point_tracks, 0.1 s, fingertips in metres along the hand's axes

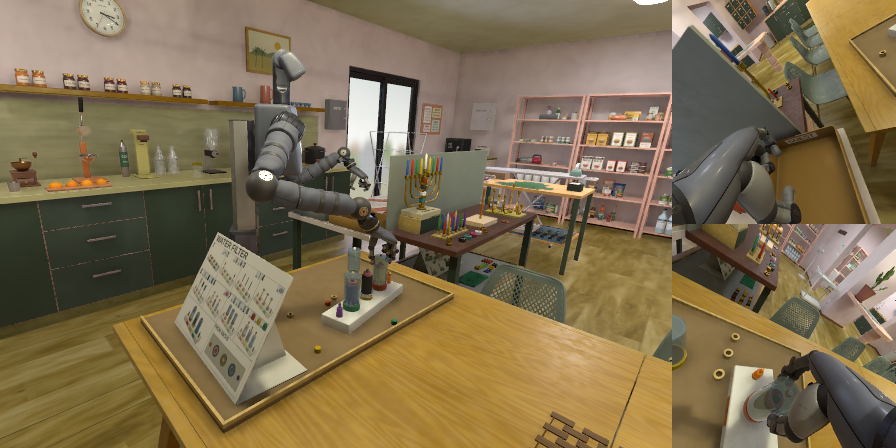R 157 125 1243, -4 96 27, 91 -8 41, 46, tips 15 16 124, 24 76 125, 6 77 126, -10 40 58, -21 40 52. L 126 -175 1931, -4 96 26, -92 -13 36, 28, tips 16 -17 107, 16 -77 108, 6 -44 74, -10 -41 66, -21 -39 59. Base. Camera 1361, 3 -96 -27
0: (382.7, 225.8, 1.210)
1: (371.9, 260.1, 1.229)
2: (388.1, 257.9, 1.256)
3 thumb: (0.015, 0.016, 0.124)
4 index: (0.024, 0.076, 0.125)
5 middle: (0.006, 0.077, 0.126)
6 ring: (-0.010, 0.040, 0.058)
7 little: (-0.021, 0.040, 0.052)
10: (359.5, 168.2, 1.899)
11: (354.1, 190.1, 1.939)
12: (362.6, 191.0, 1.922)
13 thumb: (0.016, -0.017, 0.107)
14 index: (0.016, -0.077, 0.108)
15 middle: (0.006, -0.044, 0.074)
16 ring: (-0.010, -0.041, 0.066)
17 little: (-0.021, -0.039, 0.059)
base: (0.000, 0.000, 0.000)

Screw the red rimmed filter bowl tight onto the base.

0: (382.5, 226.0, 1.210)
1: (372.9, 259.1, 1.241)
2: (387.4, 259.3, 1.243)
3 thumb: (0.017, 0.033, 0.121)
4 index: (0.023, 0.069, 0.124)
5 middle: (0.006, 0.067, 0.123)
6 ring: (-0.010, 0.041, 0.057)
7 little: (-0.020, 0.040, 0.052)
10: (359.4, 168.2, 1.900)
11: (354.0, 190.1, 1.940)
12: (362.5, 191.0, 1.923)
13 thumb: (0.016, -0.017, 0.106)
14 index: (0.016, -0.076, 0.107)
